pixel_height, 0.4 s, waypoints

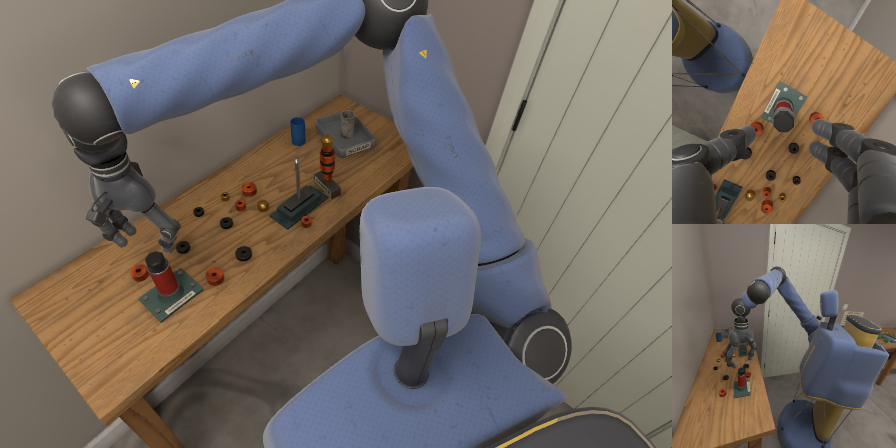R -357 678 554, -1 100 0, -96 -1 28, 68, tips 0 -46 176, 15 44 177, -15 44 178. Base. Camera 881, 1 75 66, 100 -2 0

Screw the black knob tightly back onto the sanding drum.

R143236205500500500503t500499500i500502501m500501500 B500500500
